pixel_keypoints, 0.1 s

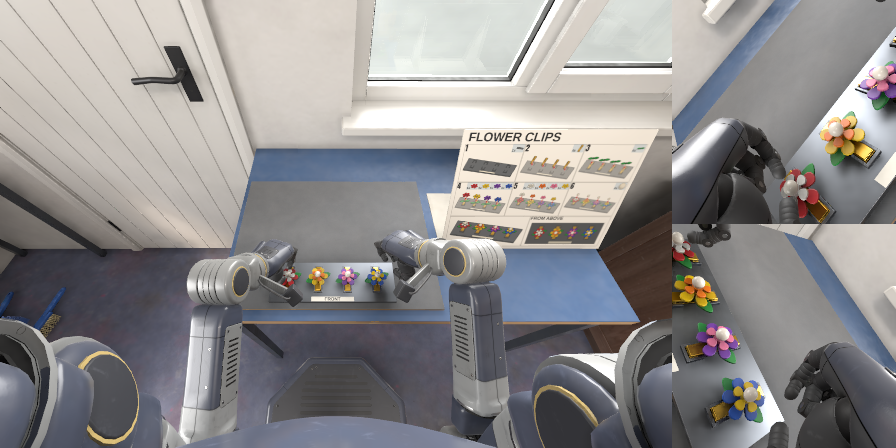R 127 99 617, 0 56 83, -57 -68 46, 12, tips 18 28 106, 17 66 108, 7 44 74, -10 40 66, -21 39 59. L -118 116 622, 0 56 83, -35 78 -52, 10, tips 17 -28 107, 18 -62 108, 7 -45 63, -10 -42 56, -22 -41 51. Base. Head 0 56. Camera 628, 0 -56 -83

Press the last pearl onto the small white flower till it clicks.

R587519507578569503567549509t500500500i500500500m500500500r500500499l499500500 L427528488434576487442556492t500502499i499495500m500500506r500502506l500501504 E501500
